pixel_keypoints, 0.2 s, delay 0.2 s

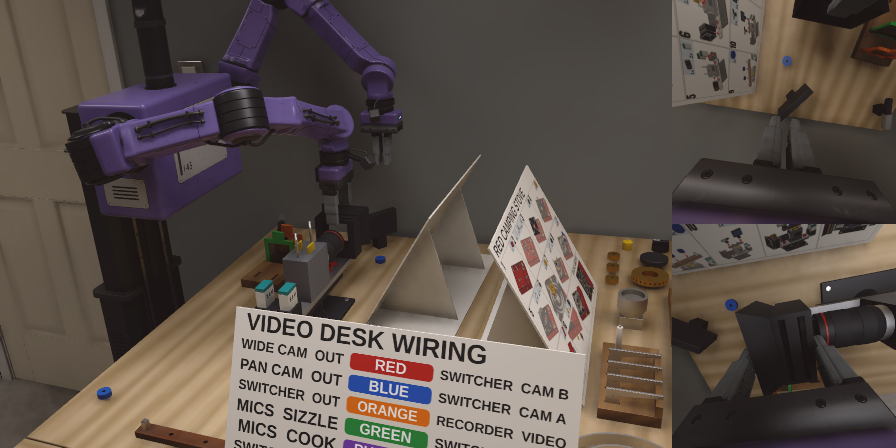R 7 -26 1611, 7 93 37, -37 37 -85, 73. L 119 -163 1727, 8 93 37, -92 -8 39, 13. Base. Camera 755, -8 -92 -37

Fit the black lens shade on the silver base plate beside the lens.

R499414502509478499496497505 L543332500 B500500500
